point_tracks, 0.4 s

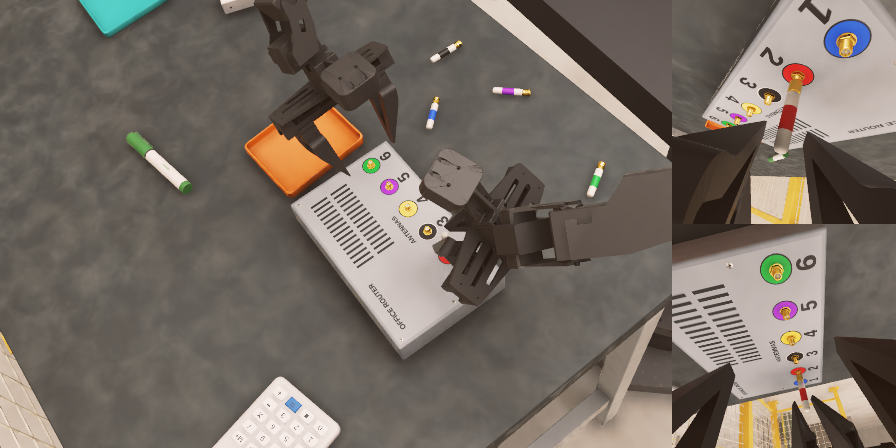R 37 -86 960, 47 73 49, 79 -60 14, 66. L 122 14 908, -43 3 90, -51 81 -27, 26. Camera 916, -18 -46 -87
0: (317.3, 66.5, 0.901)
1: (338.0, 171.9, 0.954)
2: (394.7, 129.2, 0.966)
10: (511.7, 233.4, 0.800)
11: (434.2, 252.1, 0.901)
12: (453.7, 218.8, 0.914)

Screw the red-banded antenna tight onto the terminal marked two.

0: (317.4, 66.4, 0.901)
1: (338.0, 171.9, 0.954)
2: (394.7, 129.3, 0.966)
10: (523.3, 199.0, 0.816)
11: (445.4, 252.9, 0.901)
12: (446.0, 215.5, 0.919)
